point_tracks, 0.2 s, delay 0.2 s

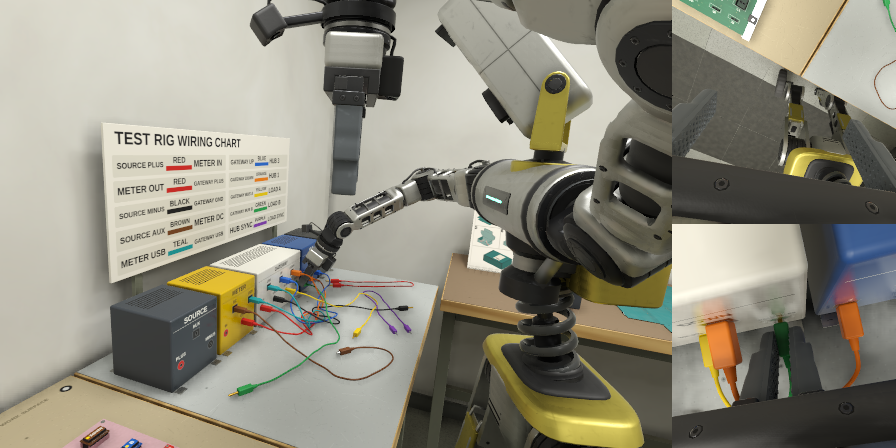R -95 167 1140, -52 79 33, 34 -17 93, 11. L 11 -49 391, -7 98 20, 7 -20 98, 110. Base. Camera 453, 6 -98 -20
0: (323.2, 248.6, 1.101)
1: (300.4, 281.5, 1.126)
2: (304.8, 278.3, 1.155)
10: (355.1, 48.0, 0.367)
11: (348.2, 170.7, 0.455)
12: (342.9, 180.4, 0.328)
base: (0.000, 0.000, 0.000)

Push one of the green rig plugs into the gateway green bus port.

0: (319.2, 247.9, 1.105)
1: (297.1, 280.0, 1.135)
2: (300.0, 278.0, 1.153)
10: (353.6, 48.6, 0.368)
11: (347.1, 171.0, 0.456)
12: (341.5, 180.8, 0.328)
